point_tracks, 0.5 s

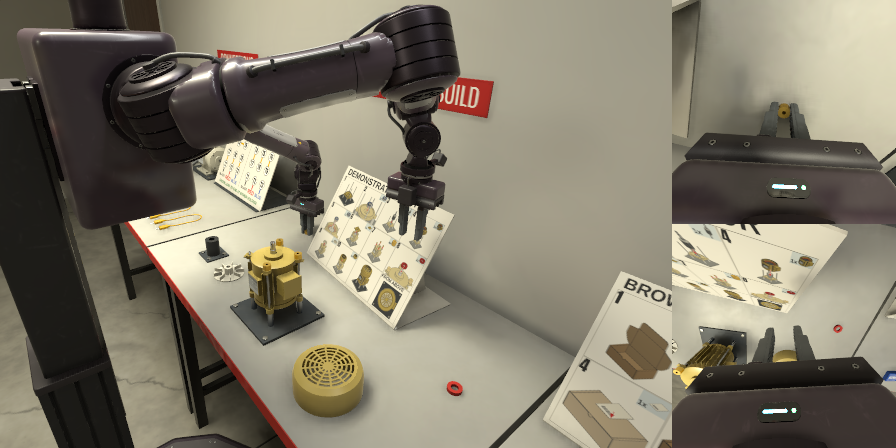R 163 16 880, -2 90 44, 79 28 -55, 27. L -99 23 1387, -2 90 43, -81 -27 52, 16. Base. Camera 635, 2 -90 -43
0: (415.4, 178.3, 0.828)
1: (400.3, 227.4, 0.893)
2: (419.4, 233.6, 0.868)
10: (305.9, 197.1, 1.335)
11: (302.2, 228.2, 1.396)
12: (310.3, 231.1, 1.378)
base: (0.000, 0.000, 0.000)

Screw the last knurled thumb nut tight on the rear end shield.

0: (415.4, 178.3, 0.828)
1: (400.4, 227.4, 0.893)
2: (419.5, 233.6, 0.868)
10: (305.4, 197.3, 1.335)
11: (303.5, 229.0, 1.392)
12: (308.0, 230.6, 1.381)
